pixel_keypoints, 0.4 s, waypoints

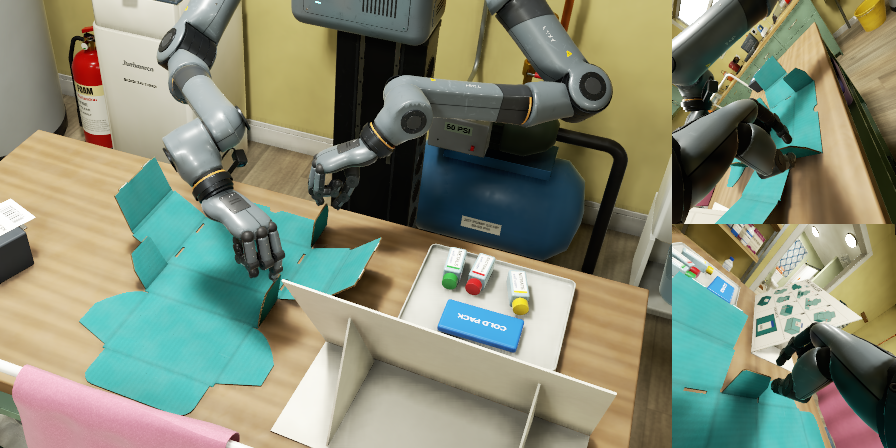R -117 74 1312, 13 92 36, 70 17 -69, 10, tips 17 28 124, 25 65 125, 6 44 75, -13 40 67. L -14 -41 1498, -16 86 48, 98 11 14, 5, tips 17 -31 122, 25 -61 124, 6 -44 75, -13 -41 66. Base. Camera 1001, 3 -77 -64

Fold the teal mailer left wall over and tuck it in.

R416502520422603520436609518t500500500i500500500m500500500r500500500 L502394512499484512483480512t499504501i500496501m500500500r500501501 B500500500
